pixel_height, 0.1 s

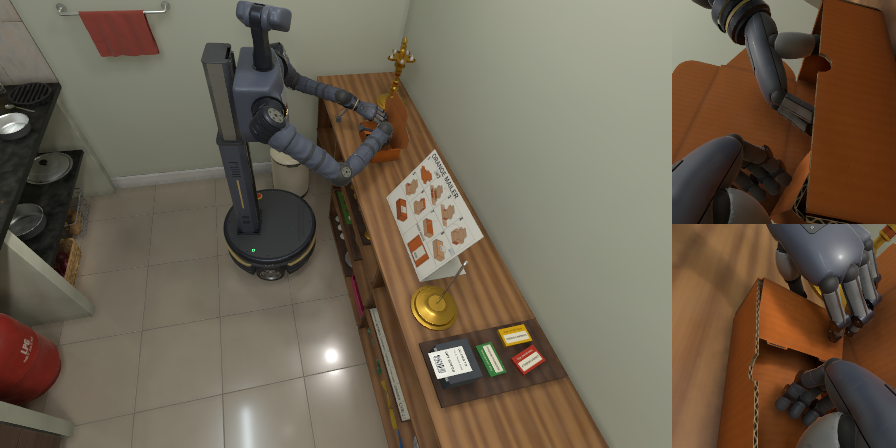R 285 1168 1340, 1 100 1, 21 -1 98, 44, tips 15 17 124, 21 76 126, 4 77 125, -13 77 122, -27 80 109. L 292 1121 1473, 70 69 20, -58 38 72, 45, tips 15 -17 125, 21 -77 126, 4 -77 125, -12 -78 122, -28 -80 109. Base. Camera 1186, 6 80 60, 100 -7 0

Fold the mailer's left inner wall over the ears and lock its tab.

R376150005500500501505t502495501i500501500m500499500r500500500l500500500 L378124057510514501493t500495500i500502500m500505500r500505500l500505500 B500500500
